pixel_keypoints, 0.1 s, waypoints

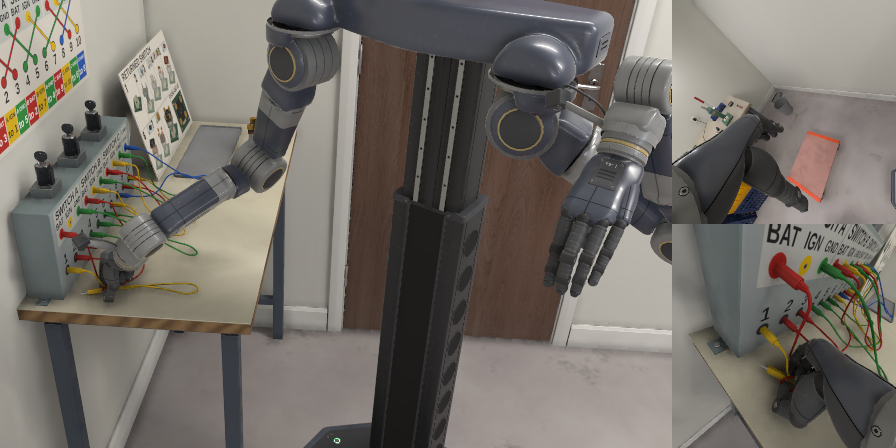R -480 148 1480, -32 87 37, -39 -48 79, 6, tips 17 32 104, 18 61 106, 7 43 68, -10 40 61, -21 40 55. L 299 45 909, -5 86 50, 58 -39 72, 96, tips 15 12 123, 21 -106 124, 4 -106 125, -13 -107 122, -28 -104 102. Base. Camera 885, 5 -86 -50

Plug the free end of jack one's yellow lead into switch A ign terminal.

R281531502270609504268602500t500500501i500500500m500500499r500500499l501500500 L753425501746523501715581501 B500500500
